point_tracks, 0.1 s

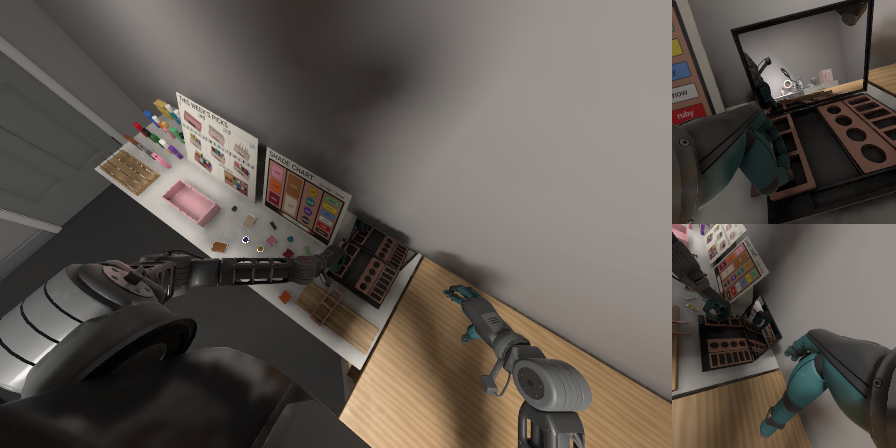R 317 238 587, -1 35 94, -18 -92 35, 96, tips 15 -12 123, 21 106 124, 4 106 125, -13 107 122. L 24 156 890, 33 48 81, -47 83 -30, 0, tips 17 -36 106, 19 -52 108, 6 -45 63, -10 -43 56. Base. Head 35 69. Camera 897, 0 -36 -93
0: (484.9, 315.3, 0.474)
1: (464.3, 338.2, 0.566)
2: (448.1, 291.1, 0.607)
3: (0.015, -0.012, 0.123)
4: (0.021, 0.106, 0.124)
5: (0.004, 0.106, 0.125)
6: (-0.013, 0.107, 0.122)
10: (330.7, 250.8, 0.793)
11: (340.0, 264.5, 0.887)
12: (342.3, 260.1, 0.893)
13: (0.017, -0.036, 0.106)
14: (0.019, -0.052, 0.108)
15: (0.006, -0.045, 0.063)
16: (-0.010, -0.043, 0.056)
base: (0.000, 0.000, 0.000)
head: (0.610, 1.201)

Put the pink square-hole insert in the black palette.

0: (484.8, 315.4, 0.474)
1: (464.2, 338.2, 0.566)
2: (448.0, 291.2, 0.607)
10: (331.1, 250.7, 0.795)
11: (340.5, 264.1, 0.890)
12: (342.8, 259.7, 0.896)
13: (0.018, -0.042, 0.104)
14: (0.020, -0.046, 0.104)
